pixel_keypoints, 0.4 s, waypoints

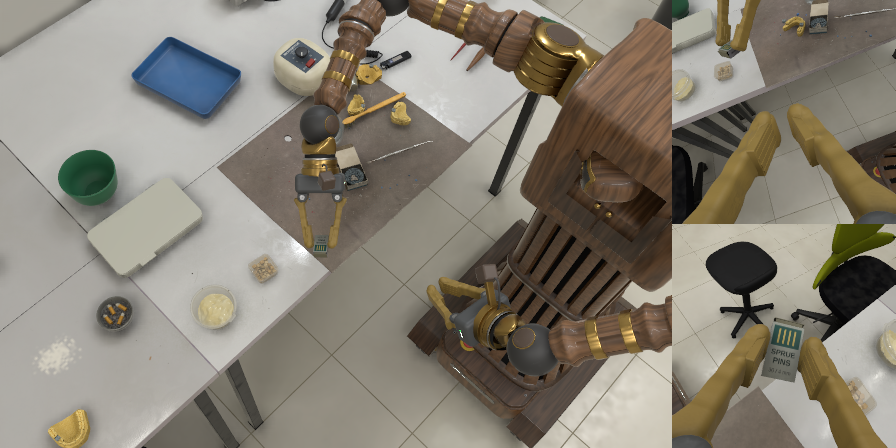R -28 29 1260, 1 99 12, -100 0 10, 25. L 173 110 1126, -50 -32 81, 81 -51 30, 9. Camera 1272, 1 -47 -88

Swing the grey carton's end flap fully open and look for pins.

R493433489521523490501532483 L628621519587572516577581518
